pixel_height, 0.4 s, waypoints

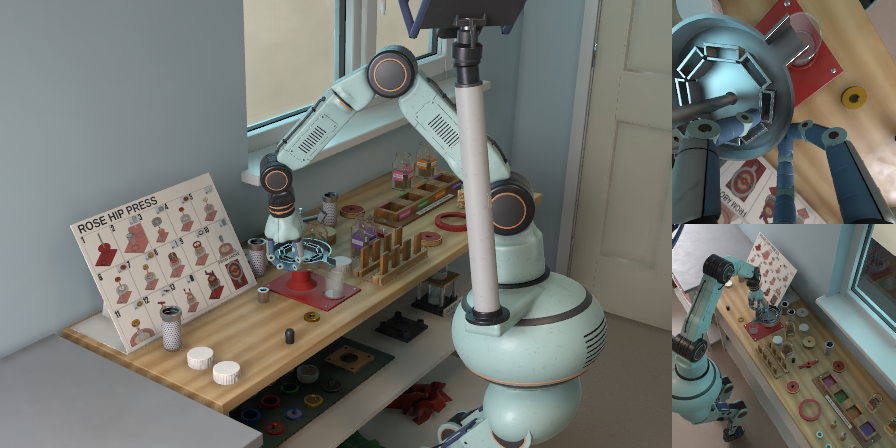R -99 951 1991, 12 98 15, -28 18 -94, 21, tips 0 -37 146, 6 7 142, -7 6 143. Base. Camera 1041, 0 39 92, 100 -1 0

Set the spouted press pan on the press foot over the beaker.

R290264090501500500535t500486500i526513503m473514503 B500500500
